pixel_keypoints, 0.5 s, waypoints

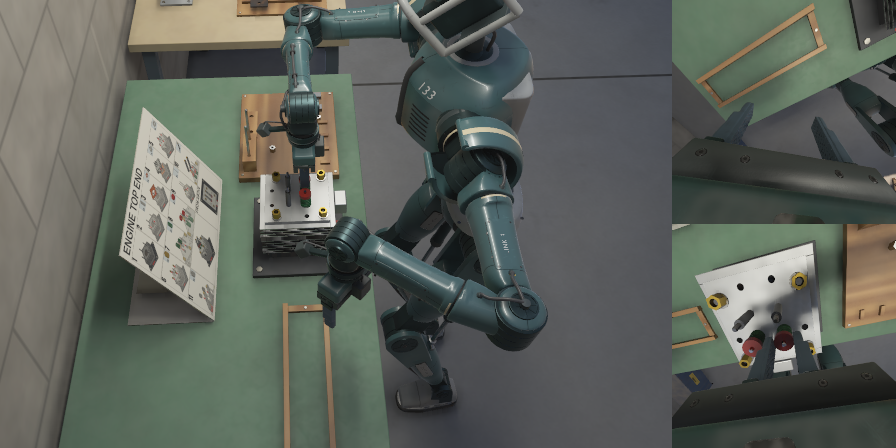R -71 -107 1624, -1 62 79, -6 -78 62, 26. L 17 153 1369, -1 61 79, 61 -62 49, 82. Base. Camera 1382, 1 -62 -79

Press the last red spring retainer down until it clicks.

R466370499468442496467412502 L509566500
